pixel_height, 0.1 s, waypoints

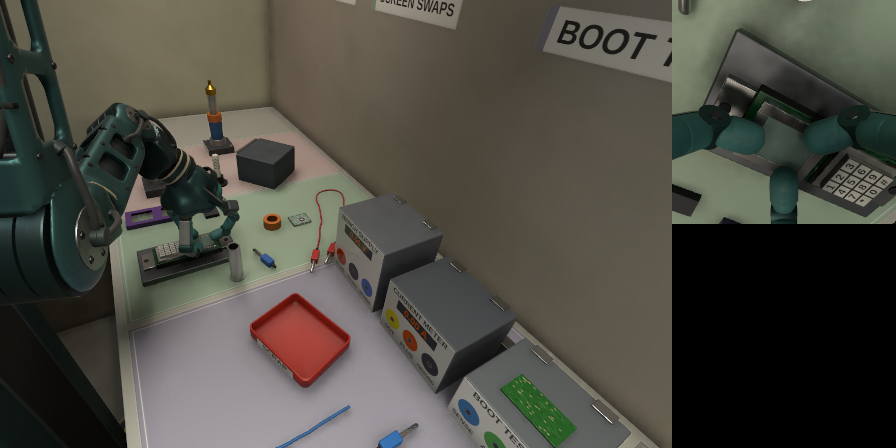R -221 443 497, 1 100 1, -87 1 -50, 28, tips 0 -22 134, 19 11 133, -19 11 133. Base. Camera 468, 4 61 79, 100 -7 0

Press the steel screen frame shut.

R203247013500501501472t500511495i485492493m515492493 B500500500
